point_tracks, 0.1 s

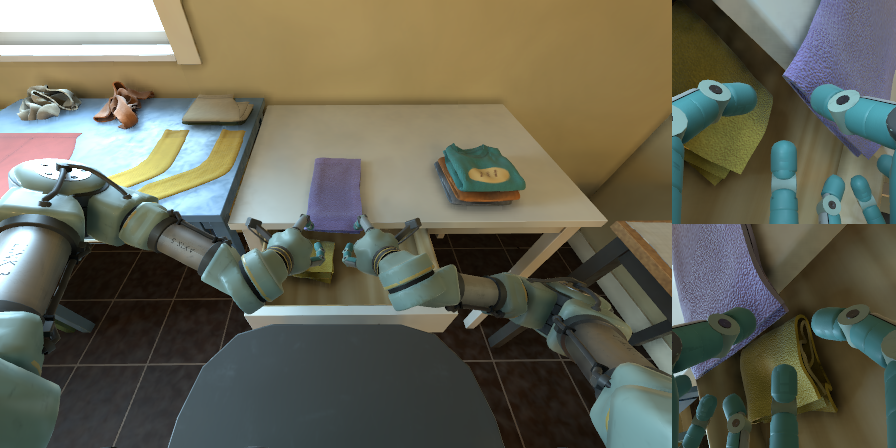R 55 35 621, -23 -21 95, 17 95 25, 39, tips 0 -28 147, 24 14 147, -24 14 147. L -65 33 623, 24 -22 95, 17 -95 -26, 39, tips 0 27 146, 24 -14 147, -24 -14 147. Base. Head 0 49. Camera 1296, 0 -66 -75
0: (379.3, 254.9, 0.507)
1: (357.1, 225.8, 0.613)
2: (360.8, 249.9, 0.628)
3: (0.000, -0.028, 0.147)
4: (0.024, 0.014, 0.147)
5: (-0.024, 0.014, 0.147)
10: (285.3, 254.2, 0.510)
11: (308.8, 225.3, 0.616)
12: (305.3, 249.0, 0.631)
13: (0.000, 0.027, 0.146)
14: (0.024, -0.014, 0.147)
15: (-0.024, -0.014, 0.147)
base: (0.000, 0.000, 0.000)
head: (0.001, 0.850)

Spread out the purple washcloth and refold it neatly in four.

0: (377.0, 250.1, 0.516)
1: (355.5, 222.1, 0.622)
2: (359.2, 246.1, 0.637)
3: (0.000, -0.027, 0.147)
10: (287.5, 249.5, 0.518)
11: (310.3, 221.8, 0.623)
12: (306.9, 245.3, 0.639)
15: (-0.024, -0.013, 0.146)
head: (-0.001, 0.850)
